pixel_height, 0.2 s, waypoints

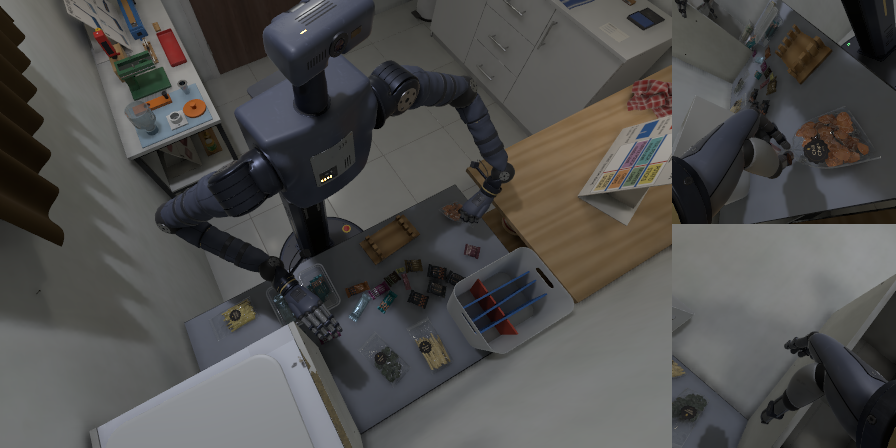R -55 992 141, 51 62 -60, 47 -78 -40, 96, tips 15 -12 123, 21 106 124, 4 106 125, -13 107 122, -28 104 102. L 463 1207 556, 12 98 -17, 82 0 57, 0, tips 15 -38 123, 17 -54 123, 6 -45 63, -10 -43 56, -22 -42 51. Base. Camera 1274, -3 91 41, 100 3 0

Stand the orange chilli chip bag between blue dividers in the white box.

R327322283t500500500i500500500r500500500 L467211110500501500500t501492497i501508497m500500501r500500500l500500500
